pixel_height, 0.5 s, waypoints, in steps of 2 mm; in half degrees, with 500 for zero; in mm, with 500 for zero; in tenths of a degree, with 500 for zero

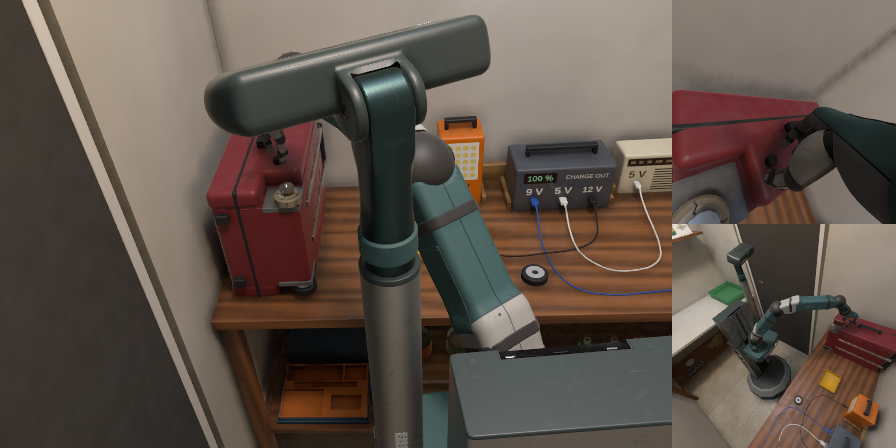R -190 617 1067, 0 100 0, -53 0 85, 24, tips 15 20 125, 15 74 126, 7 44 74. Base. Camera 1643, -6 61 79, 99 10 0

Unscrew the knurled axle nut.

R278155520494521516499t500500500i500500500m500500499 B500500500
